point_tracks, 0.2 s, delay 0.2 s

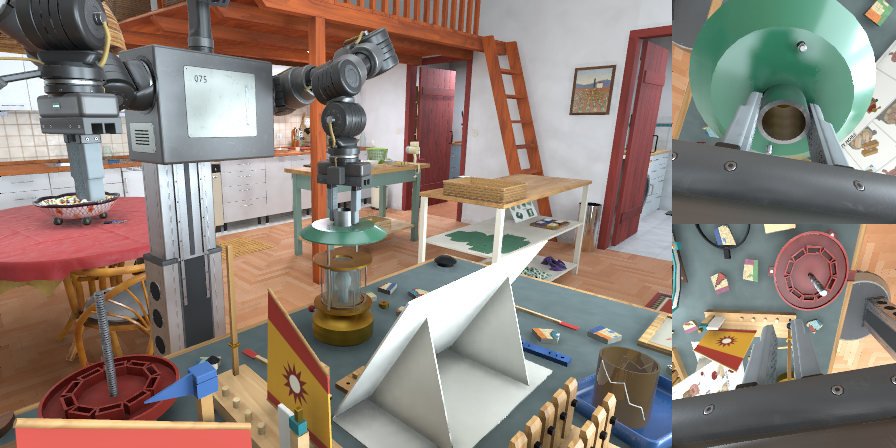R -324 -44 553, 1 97 24, -83 -13 54, 15. L 18 -17 931, 1 97 24, 86 12 -50, 43. Base. Camera 490, 0 -97 -24
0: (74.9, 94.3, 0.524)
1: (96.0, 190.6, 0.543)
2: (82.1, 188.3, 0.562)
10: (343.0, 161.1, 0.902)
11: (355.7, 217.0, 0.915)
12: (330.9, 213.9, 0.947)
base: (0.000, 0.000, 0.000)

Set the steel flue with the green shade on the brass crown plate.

0: (75.1, 94.2, 0.524)
1: (96.1, 190.4, 0.543)
2: (82.2, 188.1, 0.562)
10: (343.0, 164.5, 0.904)
11: (353.7, 220.0, 0.920)
12: (332.8, 217.2, 0.947)
